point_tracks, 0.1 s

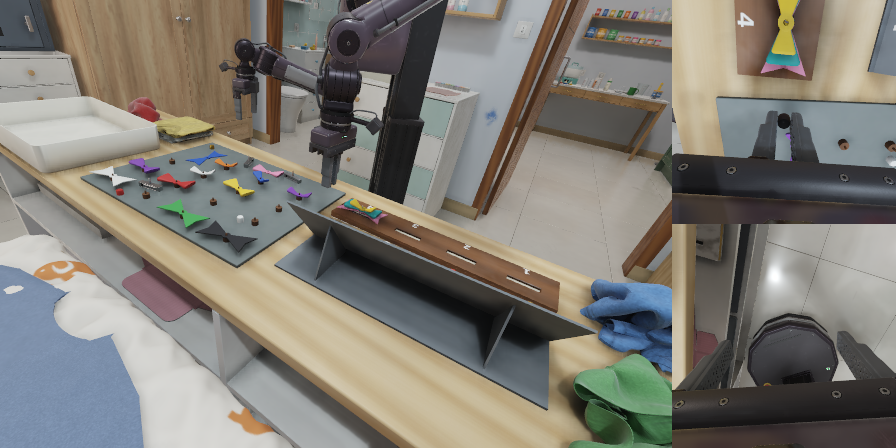R -333 -415 1194, -12 84 53, 23 -50 84, 110. L -15 -99 728, -12 84 53, -55 38 -74, 13. Base. Camera 1157, 12 -84 -53
0: (244.6, 77.0, 1.130)
1: (237.2, 115.6, 1.140)
2: (253.5, 108.4, 1.248)
10: (334.5, 126.5, 0.665)
11: (324.0, 181.4, 0.716)
12: (332.3, 177.2, 0.740)
base: (0.000, 0.000, 0.000)

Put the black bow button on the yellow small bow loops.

0: (244.6, 77.0, 1.130)
1: (237.2, 115.6, 1.139)
2: (253.5, 108.4, 1.248)
10: (353.6, 130.8, 0.647)
11: (342.2, 186.3, 0.700)
12: (348.7, 182.7, 0.720)
